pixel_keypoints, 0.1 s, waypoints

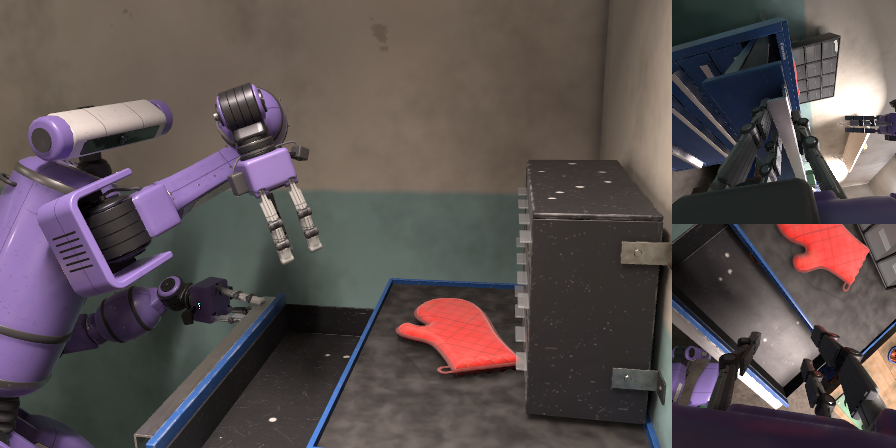R -78 36 1172, 32 93 19, 38 6 -92, 68. L -183 193 1547, 87 9 -49, -5 -96 -27, 23. Camera 666, -4 -96 -26

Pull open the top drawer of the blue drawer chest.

R430432500447525500463532500 L371611503411616506412628502
